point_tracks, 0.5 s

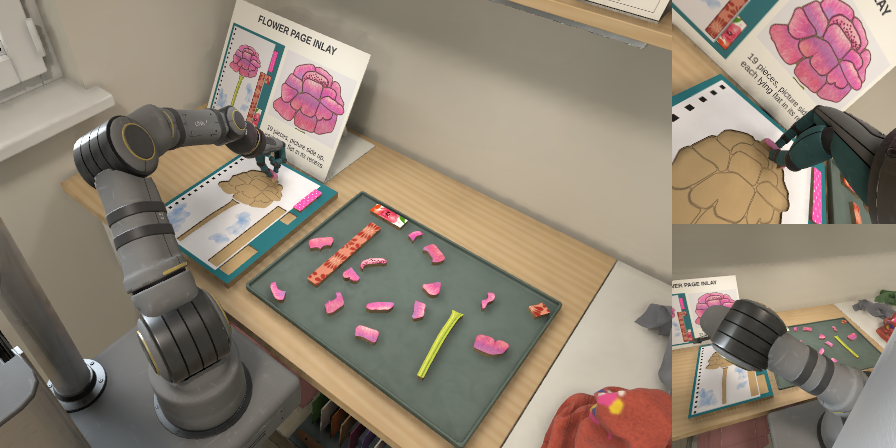R -142 -119 1245, 2 69 73, 71 -52 48, 0, tips 14 30 104, 13 48 105, 5 37 58. Base. Camera 845, 1 -71 -71
0: (265.9, 126.5, 1.158)
1: (268.3, 172.1, 1.241)
2: (275.1, 167.9, 1.250)
3: (0.014, 0.030, 0.104)
4: (0.013, 0.048, 0.105)
5: (0.005, 0.037, 0.058)
base: (0.000, 0.000, 0.000)

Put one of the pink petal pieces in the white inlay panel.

0: (265.3, 126.6, 1.160)
1: (267.7, 172.1, 1.243)
2: (274.5, 167.8, 1.252)
3: (0.015, 0.033, 0.103)
4: (0.013, 0.045, 0.104)
